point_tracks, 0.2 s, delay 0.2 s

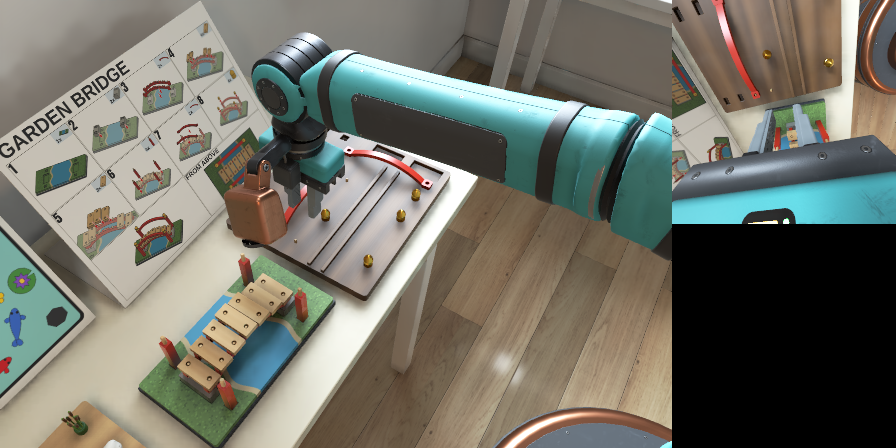R -47 -31 850, 0 63 78, 83 43 -35, 26. Camera 786, -1 -62 -79
0: (299.8, 142.4, 0.756)
1: (290.9, 195.8, 0.858)
2: (316.1, 208.9, 0.842)

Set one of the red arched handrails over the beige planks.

0: (304.7, 99.8, 0.831)
1: (296.4, 153.3, 0.933)
2: (320.0, 164.3, 0.917)
